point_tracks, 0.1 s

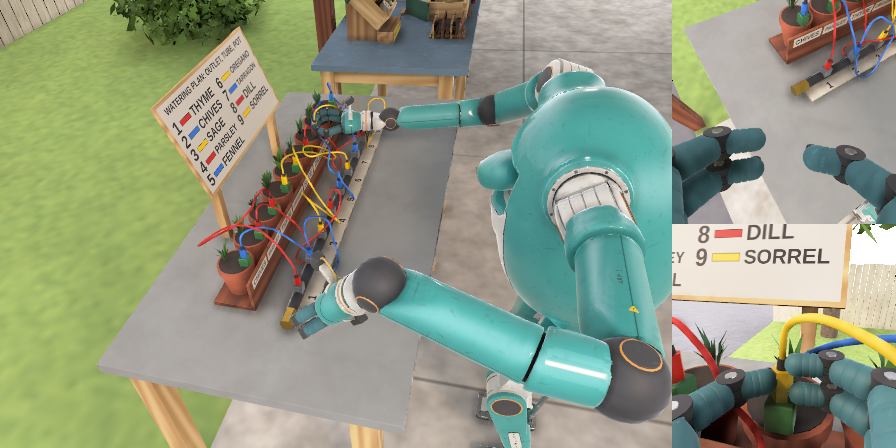R -69 -307 1602, -99 4 10, 4 -71 71, 6, tips 0 -13 130, 12 9 130, -12 10 131. L -28 145 886, -36 29 89, 76 -47 46, 26, tips 0 22 130, 12 -21 131, -12 -21 131. Base. Camera 933, -8 -76 -65
0: (351.7, 120.5, 1.590)
1: (312.3, 125.3, 1.593)
2: (312.9, 120.4, 1.611)
3: (0.000, -0.013, 0.130)
4: (0.012, 0.009, 0.130)
5: (-0.012, 0.010, 0.131)
10: (345.3, 297.2, 0.780)
11: (329.0, 301.3, 0.897)
12: (308.1, 316.0, 0.876)
13: (0.000, 0.022, 0.130)
14: (0.012, -0.021, 0.131)
15: (-0.012, -0.021, 0.131)
base: (0.000, 0.000, 0.000)

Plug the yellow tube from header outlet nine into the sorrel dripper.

0: (351.7, 120.6, 1.590)
1: (312.3, 124.7, 1.595)
2: (312.8, 121.0, 1.609)
3: (0.000, 0.005, 0.117)
4: (0.012, -0.005, 0.121)
5: (-0.012, -0.006, 0.121)
10: (345.1, 297.4, 0.780)
11: (328.8, 301.4, 0.897)
12: (307.9, 316.1, 0.876)
13: (0.000, 0.023, 0.129)
